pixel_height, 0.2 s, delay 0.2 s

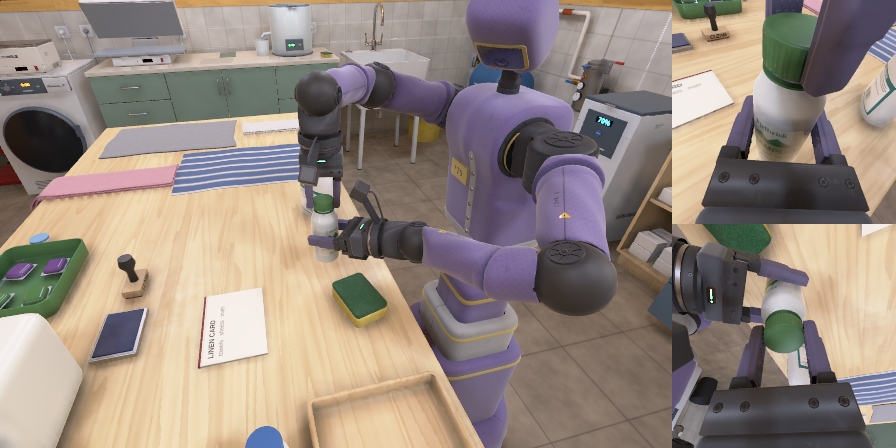R -26 312 528, 1 100 1, -100 1 1, 34. L -30 382 530, -89 18 42, 43 0 90, 47. Camera 493, -1 57 82, 100 1 0

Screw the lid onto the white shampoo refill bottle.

R322199181500504501466 L321231111500496500490
